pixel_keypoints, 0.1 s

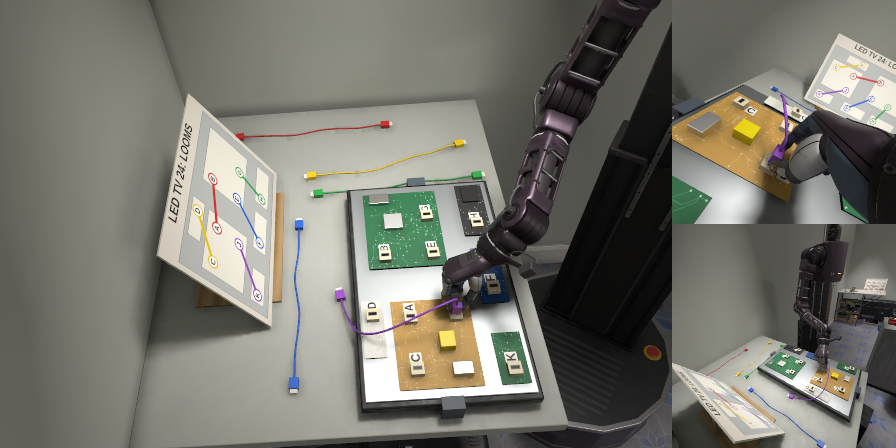R 225 150 1095, -2 84 55, -100 0 -3, 4, tips 13 28 104, 13 52 105, 6 38 52, -9 36 47, -18 35 42. Base. Camera 1040, -6 -62 -78

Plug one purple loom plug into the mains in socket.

R627544505623621505613622505t504536480i508465478m500500500r500499500l500500500 B500500500
